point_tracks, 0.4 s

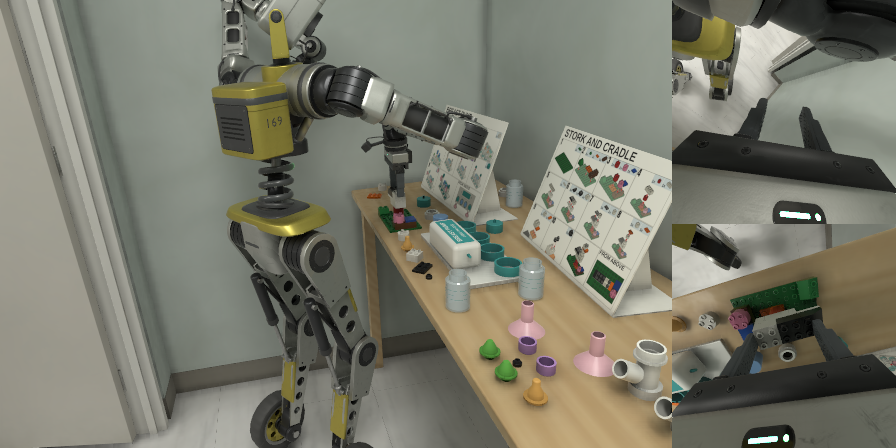R 183 -107 1486, 8 92 39, -12 -38 92, 77. L -177 -336 1477, -55 80 24, -60 -58 55, 46. Base. Camera 552, -9 -93 -36
0: (394.6, 148.1, 1.439)
1: (400.0, 192.4, 1.442)
2: (392.4, 182.2, 1.531)
10: (296.8, 74.8, 1.448)
11: (269.7, 105.1, 1.495)
12: (281.5, 115.1, 1.459)
base: (0.000, 0.000, 0.000)

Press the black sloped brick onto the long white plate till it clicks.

0: (394.6, 151.9, 1.446)
1: (400.2, 195.9, 1.442)
2: (392.7, 187.1, 1.532)
10: (296.9, 74.7, 1.448)
11: (269.8, 105.1, 1.495)
12: (281.7, 115.0, 1.459)
